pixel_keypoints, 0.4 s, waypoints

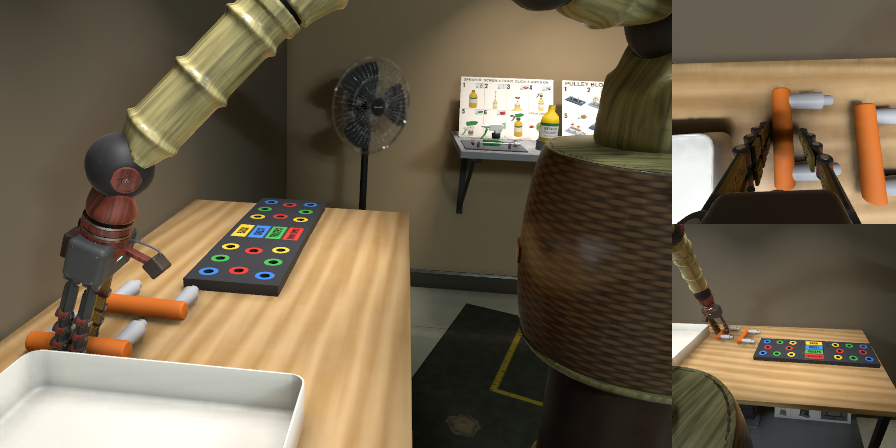R -366 163 804, -35 85 39, 15 -36 92, 47. Base. Camera 444, 3 -95 -31

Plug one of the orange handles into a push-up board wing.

R262567499242674527250662474 B500500500
